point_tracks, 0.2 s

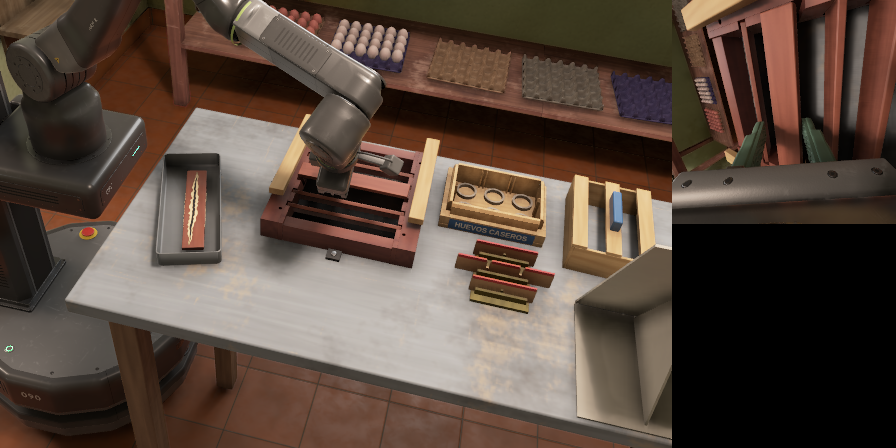R 13 -83 1199, 7 20 98, -23 96 -18, 42. Base. Camera 808, 8 -72 -69
0: (337.5, 152.9, 1.082)
1: (346.6, 156.9, 1.205)
2: (338.2, 191.3, 1.193)
base: (0.000, 0.000, 0.000)

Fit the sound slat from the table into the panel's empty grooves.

0: (335.1, 163.1, 1.081)
1: (346.5, 156.7, 1.201)
2: (338.5, 192.1, 1.198)
